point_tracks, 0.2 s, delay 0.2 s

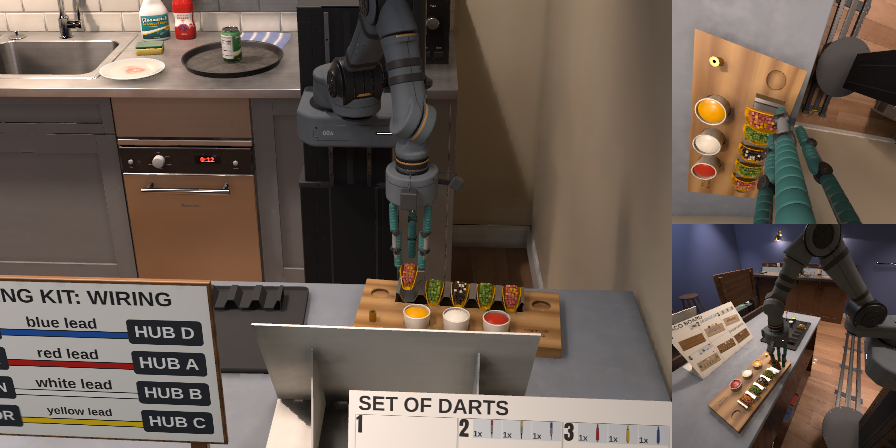R 150 67 1846, 3 87 49, -78 -29 56, 37. Base. Camera 1917, -3 -88 -48
0: (410.5, 203.6, 1.788)
1: (421.5, 260.8, 1.830)
2: (398.1, 252.1, 1.862)
base: (0.000, 0.000, 0.000)

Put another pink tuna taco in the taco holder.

0: (411.6, 205.5, 1.789)
1: (422.4, 262.4, 1.832)
2: (399.9, 254.0, 1.863)
